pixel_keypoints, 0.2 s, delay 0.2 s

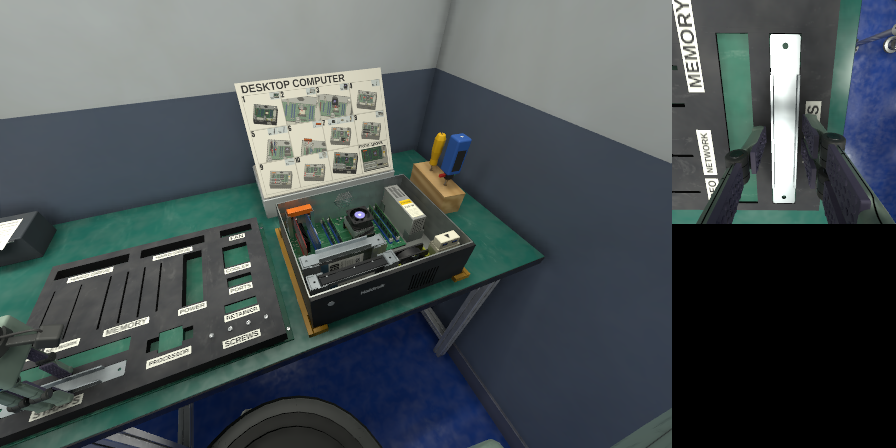R -462 263 435, 0 72 69, 37 65 -67, 36. Base. Camera 512, 0 -72 -69

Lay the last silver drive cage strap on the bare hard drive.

R156697502223724482217752522 B500500500
